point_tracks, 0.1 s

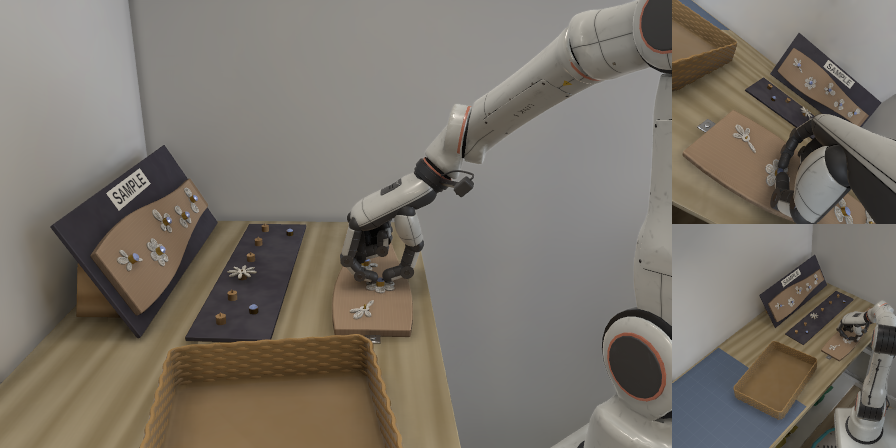R 74 99 1050, -1 94 35, -100 -4 8, 0, tips 25 51 155, 31 78 157, 9 64 89, -14 61 80, -32 59 73. Base. Camera 482, -1 -94 -35
0: (380.5, 214.7, 1.007)
1: (383.6, 280.3, 1.049)
2: (372.0, 279.7, 1.050)
3: (0.025, 0.051, 0.155)
4: (0.031, 0.078, 0.157)
5: (0.009, 0.064, 0.089)
6: (-0.014, 0.061, 0.080)
7: (-0.032, 0.059, 0.073)
base: (0.000, 0.000, 0.000)

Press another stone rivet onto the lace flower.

0: (380.6, 214.1, 1.005)
1: (383.8, 279.8, 1.046)
2: (372.2, 279.3, 1.047)
3: (0.027, 0.068, 0.146)
4: (0.029, 0.062, 0.148)
6: (-0.015, 0.060, 0.080)
7: (-0.030, 0.059, 0.073)
